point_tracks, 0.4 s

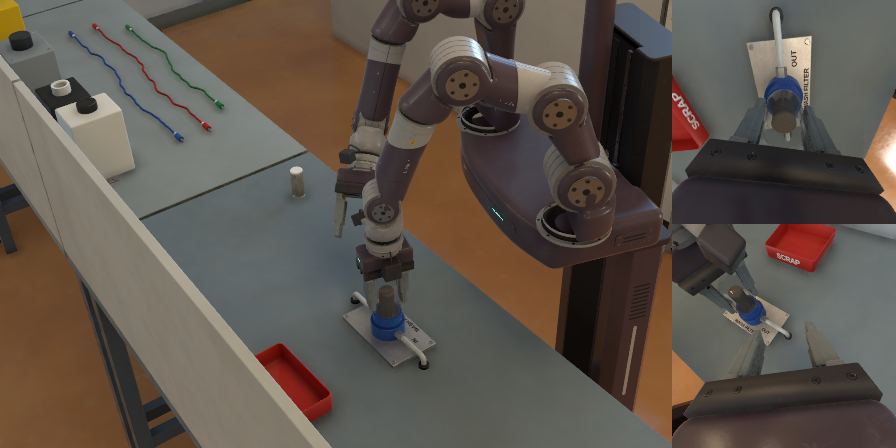R 38 17 1829, -14 98 -15, -96 -10 24, 58. L 95 137 1748, 7 79 61, 95 -24 20, 50. Base. Camera 2082, -7 -79 -60
0: (362.6, 172.2, 1.847)
1: (373.9, 233.9, 1.820)
2: (335.2, 229.9, 1.839)
10: (383.2, 246.8, 1.675)
11: (403.5, 292.0, 1.755)
12: (367.9, 301.5, 1.741)
base: (0.000, 0.000, 0.000)

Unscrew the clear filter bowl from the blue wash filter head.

0: (362.8, 172.2, 1.847)
1: (374.1, 233.9, 1.819)
2: (335.3, 229.9, 1.838)
10: (384.8, 246.3, 1.674)
11: (392.1, 286.3, 1.768)
12: (381.1, 306.8, 1.725)
